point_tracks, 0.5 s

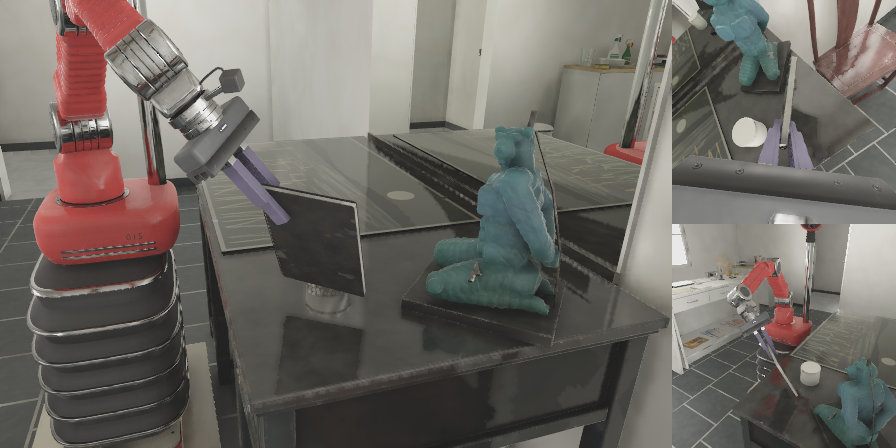R -80 -20 777, 58 69 43, -37 70 -61, 13. Camera 461, 1 -93 -37
0: (227.6, 149.6, 0.725)
1: (286.2, 202.2, 0.787)
2: (276.8, 217.1, 0.767)

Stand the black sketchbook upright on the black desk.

0: (257.3, 142.5, 0.759)
1: (302.7, 208.9, 0.792)
2: (298.1, 213.9, 0.775)
